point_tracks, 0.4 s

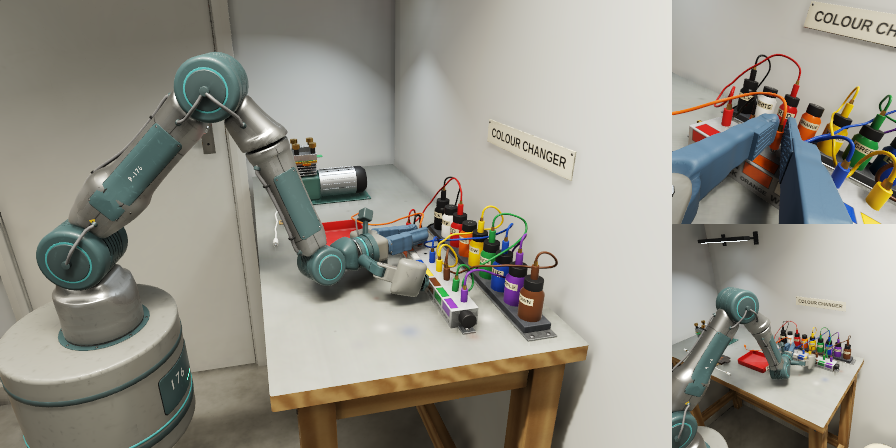R 185 23 1052, 86 -22 46, 51 30 -81, 8. Base. Camera 506, -4 -92 -39
0: (374.4, 246.6, 0.996)
1: (415.5, 231.5, 1.063)
2: (423.9, 235.6, 1.040)
base: (0.000, 0.000, 0.000)

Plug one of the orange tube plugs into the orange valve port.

0: (374.2, 254.9, 1.003)
1: (416.3, 241.3, 1.068)
2: (422.2, 244.2, 1.052)
